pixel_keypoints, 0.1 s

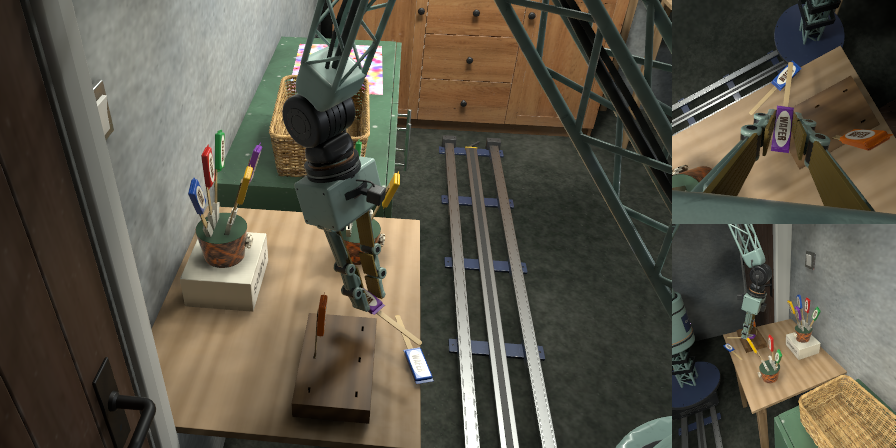R 55 120 1139, 24 86 44, -67 48 -57, 31. Base. Camera 1687, 1 -80 -61

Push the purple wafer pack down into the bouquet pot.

R521494488538563501522584504 B500500500
